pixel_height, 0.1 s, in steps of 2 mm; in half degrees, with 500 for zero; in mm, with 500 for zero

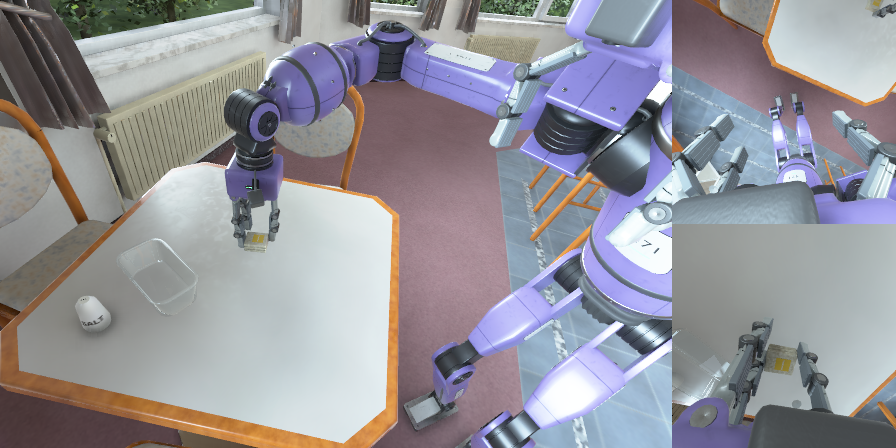R -100 476 504, 2 100 -1, 100 -2 -3, 44. L 220 137 245, 0 100 0, -44 0 90, 128. Camera 1347, 9 65 75, 99 -13 0

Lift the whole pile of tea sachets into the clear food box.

R233232439500531501496 L557182605500500500500
